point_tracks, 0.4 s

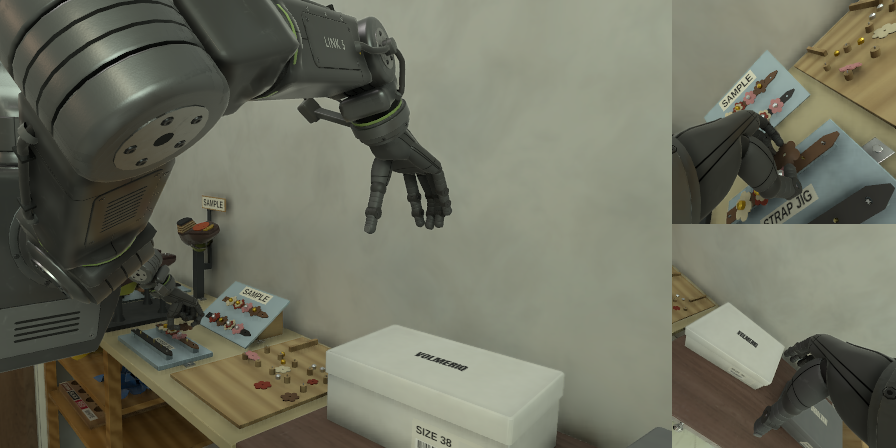R 76 -2 619, -3 99 13, 73 -7 68, 81, tips 13 -10 103, 18 89 104, 3 90 105, -11 90 102, -24 88 86. L -380 266 1287, -2 99 13, -74 7 -67, 17, tips 14 -18 90, 14 -58 91, 6 -37 61, -8 -34 54, -18 -33 49. Base. Camera 494, 2 -99 -13
0: (401.8, 121.0, 0.604)
1: (369.3, 224.3, 0.585)
2: (422.9, 218.8, 0.653)
3: (0.013, -0.010, 0.103)
4: (0.018, 0.089, 0.104)
5: (0.003, 0.090, 0.105)
6: (-0.011, 0.090, 0.102)
7: (-0.024, 0.088, 0.086)
10: (184.0, 281.8, 1.272)
11: (177.9, 329.8, 1.274)
12: (191.4, 326.8, 1.299)
13: (0.014, -0.018, 0.090)
14: (0.014, -0.058, 0.091)
15: (0.006, -0.037, 0.061)
16: (-0.008, -0.034, 0.054)
17: (-0.018, -0.033, 0.049)
base: (0.000, 0.000, 0.000)

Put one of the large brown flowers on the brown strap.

0: (402.1, 121.0, 0.603)
1: (369.4, 224.4, 0.585)
2: (423.1, 218.9, 0.653)
10: (184.1, 281.8, 1.272)
11: (178.1, 329.7, 1.275)
12: (191.1, 326.8, 1.299)
13: (0.014, -0.019, 0.090)
14: (0.014, -0.057, 0.090)
17: (-0.018, -0.032, 0.049)
